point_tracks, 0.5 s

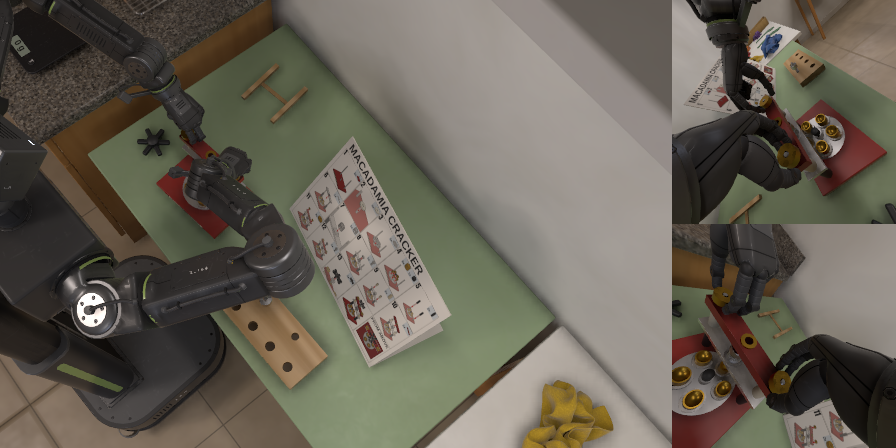R -229 -110 1494, -5 34 94, 39 -86 33, 31, tips 12 17 104, 21 60 106, 4 61 105, -9 36 47, -18 35 42. L -332 -205 1524, -6 31 95, -73 -66 17, 30, tips 12 -18 104, 20 -61 105, 5 -61 105, -8 -36 47, -18 -35 43. Base. Camera 1550, 4 -33 -94
0: (224.4, 148.2, 1.381)
1: (225.1, 182.3, 1.485)
2: (235.4, 162.9, 1.502)
3: (0.012, 0.017, 0.104)
4: (0.021, 0.060, 0.106)
5: (0.004, 0.061, 0.105)
6: (-0.009, 0.036, 0.047)
7: (-0.018, 0.035, 0.042)
10: (177.8, 106.0, 1.410)
11: (178.6, 124.1, 1.529)
12: (194.3, 138.4, 1.520)
13: (0.012, -0.018, 0.104)
14: (0.020, -0.061, 0.105)
15: (0.005, -0.061, 0.105)
16: (-0.008, -0.036, 0.047)
17: (-0.018, -0.035, 0.043)
base: (0.000, 0.000, 0.000)

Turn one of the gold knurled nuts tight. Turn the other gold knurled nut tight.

0: (225.5, 149.5, 1.381)
1: (233.6, 184.0, 1.486)
2: (228.8, 162.4, 1.502)
3: (0.012, 0.016, 0.104)
4: (0.020, 0.062, 0.106)
5: (0.005, 0.061, 0.105)
6: (-0.009, 0.034, 0.051)
7: (-0.018, 0.033, 0.048)
10: (176.6, 105.5, 1.408)
11: (174.3, 130.5, 1.521)
12: (197.2, 133.0, 1.521)
15: (0.005, -0.062, 0.105)
16: (-0.008, -0.034, 0.052)
17: (-0.018, -0.034, 0.047)
base: (0.000, 0.000, -0.001)
